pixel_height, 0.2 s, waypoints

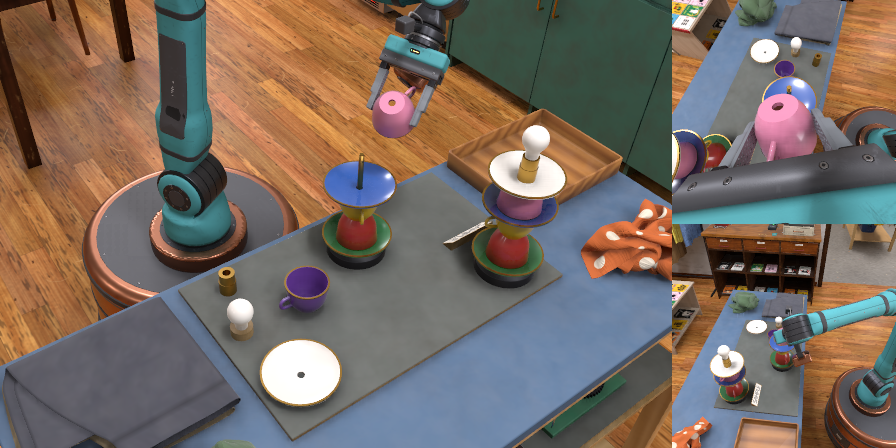R 121 733 1107, -36 76 -54, -89 -10 45, 73. Camera 1022, 2 67 74, 100 -3 0

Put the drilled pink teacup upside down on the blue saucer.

R372122293462510513490
